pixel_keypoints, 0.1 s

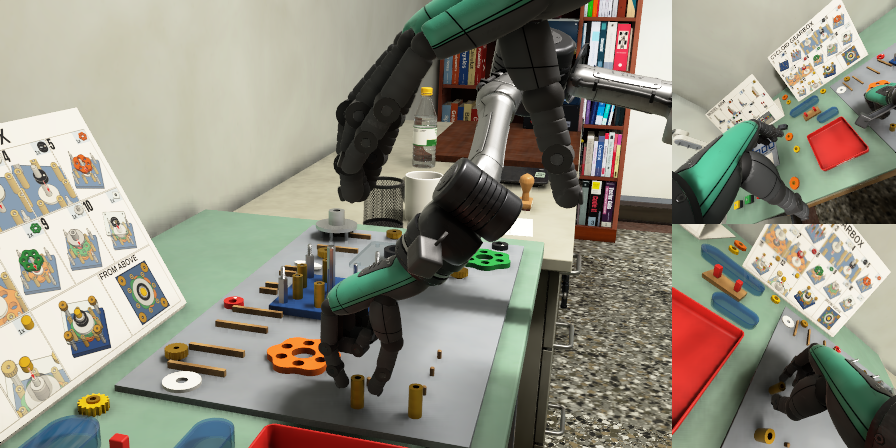R 23 156 778, -2 96 28, -92 -12 36, 10, tips 15 29 125, 16 65 126, 7 43 74, -10 40 66, -21 38 59. L 73 -25 445, -1 96 28, 98 7 -21, 96, tips 15 12 123, 21 -106 124, 4 -106 125, -13 -107 122, -28 -104 102. Base. Camera 408, 1 -96 -28

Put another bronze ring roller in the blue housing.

R524561500531731502511725498t500506499i500493499m500500500r500500500l500500500 B500500500
